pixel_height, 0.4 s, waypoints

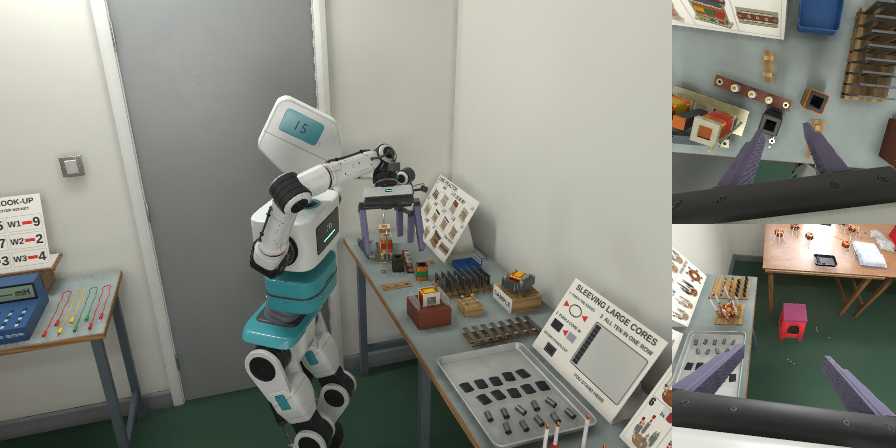R 125 593 1251, 6 77 -64, -100 0 -10, 128. L 242 894 1989, 0 100 0, 47 0 -88, 63. Base. Camera 1060, -2 38 92, 100 5 0

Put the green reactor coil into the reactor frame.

R394247466 L414245140500425500503 B500500500
